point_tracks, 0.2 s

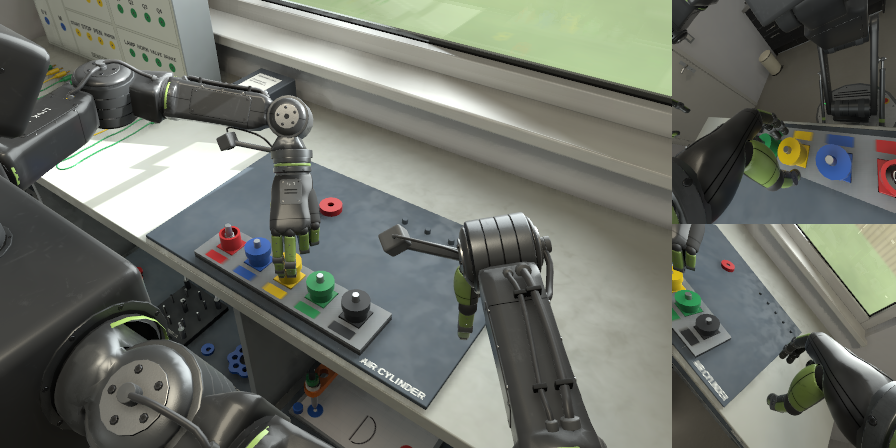R 170 108 716, 2 77 64, 30 -62 73, 58, tips 15 10 124, 24 83 125, 6 83 125, -10 40 66, -21 40 59. L -81 51 923, 1 76 65, -4 -65 76, 58, tips 15 -11 124, 24 -83 125, 6 -83 125, -10 -39 65, -21 -39 59. Base. Camera 709, -2 -76 -65
0: (481.0, 237.0, 0.639)
1: (463.2, 330.1, 0.687)
2: (470.7, 285.7, 0.744)
3: (0.015, 0.010, 0.124)
4: (0.024, 0.083, 0.125)
5: (0.006, 0.083, 0.125)
6: (-0.010, 0.040, 0.066)
7: (-0.021, 0.040, 0.059)
10: (281.0, 196.6, 0.844)
11: (286.9, 237.8, 0.952)
12: (285.5, 270.4, 0.893)
13: (0.015, -0.011, 0.124)
14: (0.024, -0.083, 0.125)
15: (0.006, -0.083, 0.125)
16: (-0.010, -0.039, 0.065)
17: (-0.021, -0.039, 0.059)
base: (0.000, 0.000, 0.000)

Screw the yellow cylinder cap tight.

0: (481.2, 237.2, 0.639)
1: (463.4, 330.3, 0.687)
2: (470.8, 286.0, 0.744)
4: (0.023, 0.084, 0.125)
10: (280.2, 197.1, 0.845)
11: (276.7, 240.5, 0.949)
12: (295.7, 269.0, 0.896)
16: (-0.010, -0.040, 0.066)
17: (-0.021, -0.039, 0.060)
